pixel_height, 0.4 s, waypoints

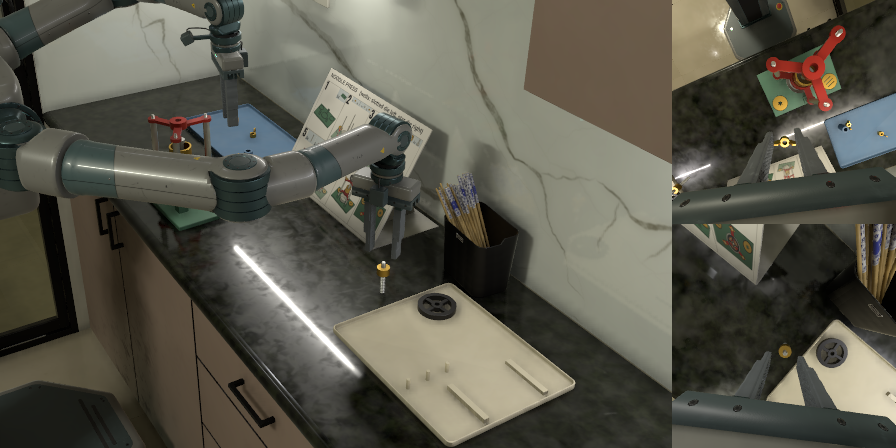R 110 1025 1588, 0 100 0, 88 1 -47, 47. L -232 898 1942, 1 100 0, -31 0 95, 38. Base. Camera 1140, 1 52 85, 100 -1 0

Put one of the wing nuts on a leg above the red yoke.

R382247115 L202108282500436500462 B500500500
